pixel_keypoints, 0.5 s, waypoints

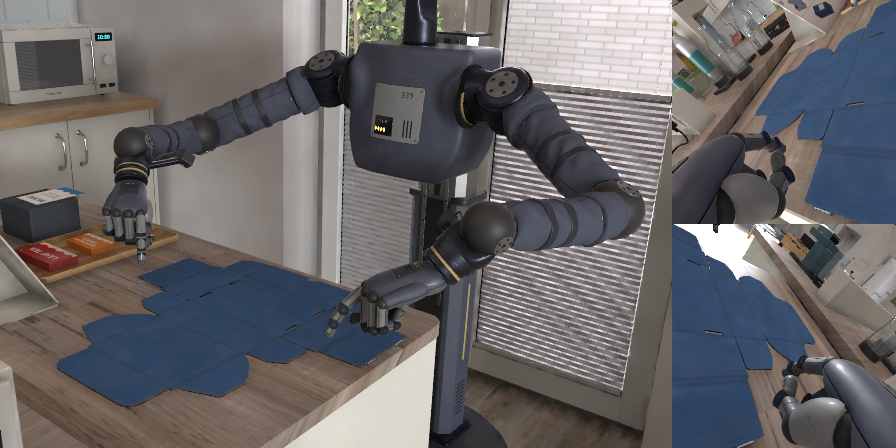R -358 55 1274, 1 99 12, 14 11 -98, 0, tips 33 78 94, 29 110 121, 5 40 64, -10 37 59, -22 37 55. L 54 165 979, -23 93 28, 96 17 20, 0, tips 33 -78 95, 29 -110 121, 5 -40 64, -10 -38 58, -22 -38 54. Base. Camera 1379, 2 -95 -32

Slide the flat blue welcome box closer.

R300479514305574514303578514t500500500i500500500m500500501r500500500l500500500 L555601517540716517527713517t501501501i500500500m500500500r500500500l500500500 B500500500
